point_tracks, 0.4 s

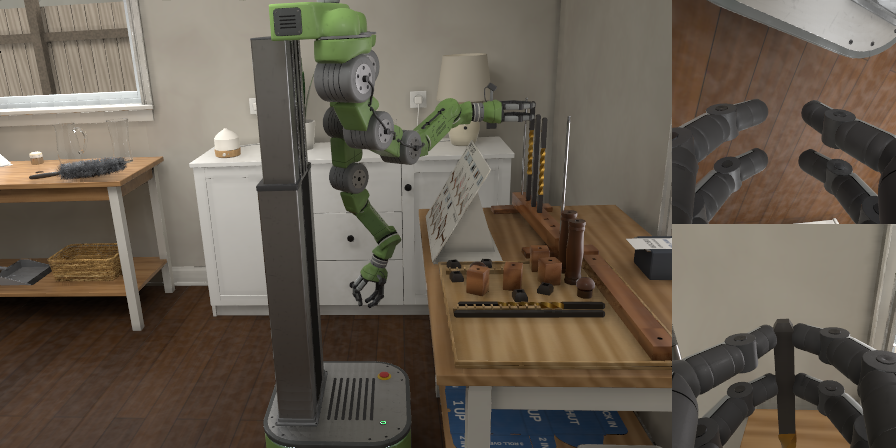R 611 -358 1891, 100 -3 -5, -4 32 -95, 6, tips 18 -11 145, 18 11 146, -18 11 146, -18 -10 146. L 102 276 2154, -31 90 31, -92 -20 -33, 20, tips 18 18 146, 18 -18 146, -18 -18 146, -18 18 146. Base. Camera 1402, -5 -95 -31
0: (490.4, 110.8, 1.897)
1: (527.9, 108.7, 1.903)
2: (530.0, 109.9, 1.879)
3: (0.018, -0.011, 0.145)
4: (0.018, 0.011, 0.146)
5: (-0.018, 0.011, 0.146)
6: (-0.018, -0.010, 0.146)
10: (374.2, 270.7, 2.116)
11: (358.2, 299.0, 2.147)
12: (368.4, 300.8, 2.160)
13: (0.018, 0.018, 0.146)
14: (0.018, -0.018, 0.146)
15: (-0.018, -0.018, 0.146)
16: (-0.018, 0.018, 0.146)
base: (0.000, 0.000, 0.000)

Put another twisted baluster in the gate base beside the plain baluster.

0: (490.2, 119.5, 1.905)
1: (527.7, 117.5, 1.908)
2: (529.3, 118.5, 1.889)
3: (0.018, 0.016, 0.129)
4: (0.018, -0.029, 0.119)
5: (-0.018, -0.029, 0.117)
6: (-0.018, 0.029, 0.118)
15: (-0.018, -0.019, 0.147)
16: (-0.018, 0.019, 0.147)
